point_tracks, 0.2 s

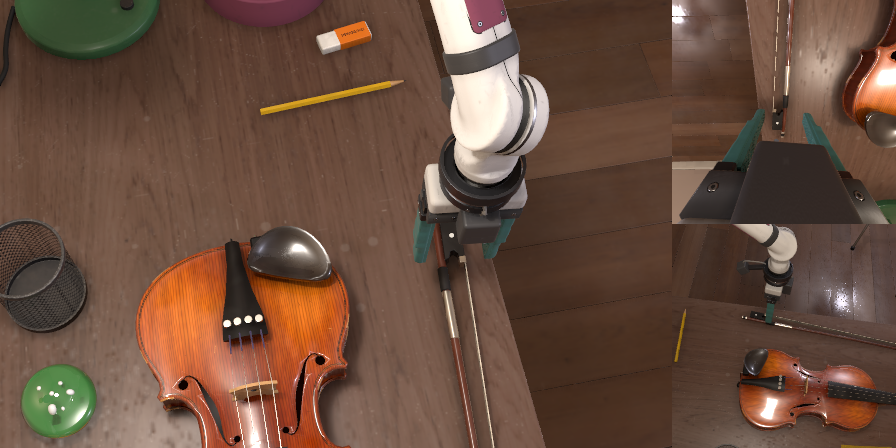R 115 23 912, -2 43 90, -100 6 -5, 56. Camera 907, 1 -44 -90
0: (472.9, 189.3, 0.804)
1: (493.3, 244.6, 0.914)
2: (415.3, 249.4, 0.910)

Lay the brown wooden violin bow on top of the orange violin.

0: (472.4, 203.3, 0.826)
1: (493.4, 254.6, 0.936)
2: (417.4, 260.8, 0.933)
